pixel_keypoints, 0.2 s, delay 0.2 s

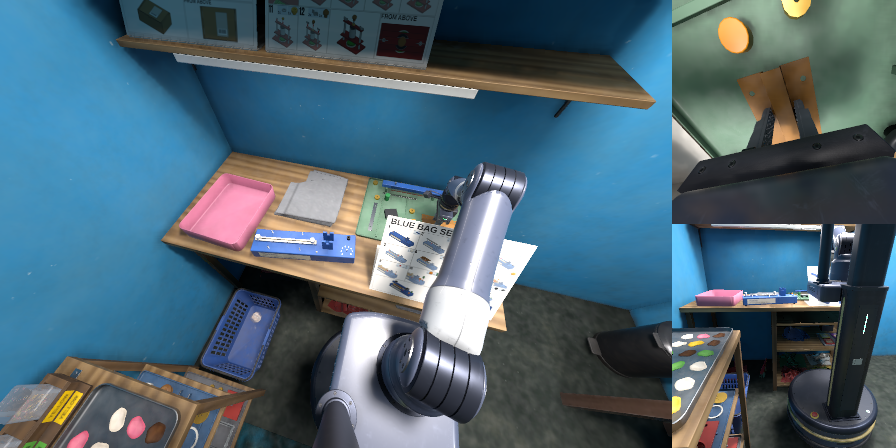R 432 -4 972, 0 56 83, 27 -80 54, 31. Base. Head 14 56. Camera 1603, 0 -56 -83

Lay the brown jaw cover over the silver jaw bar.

R609471500598500509598494491 B500500500
